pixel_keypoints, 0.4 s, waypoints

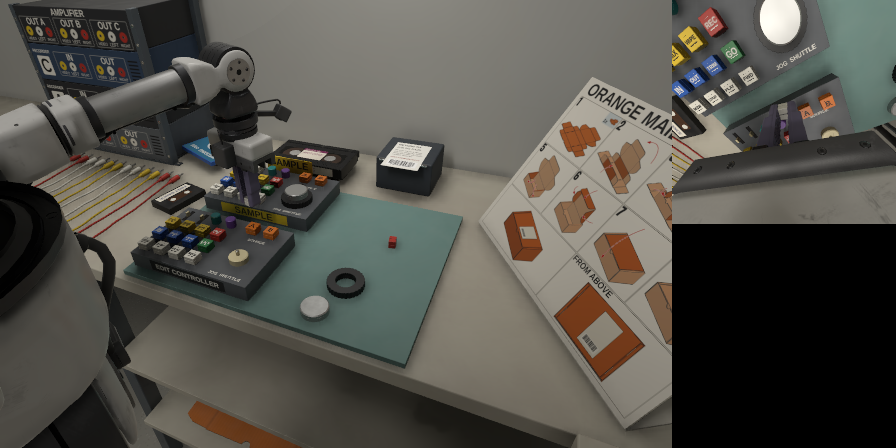R -152 -48 780, 4 82 57, 77 34 -55, 12. Base. Camera 470, -4 -82 -57

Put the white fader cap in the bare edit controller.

R352370515363461508371464520 B500500500
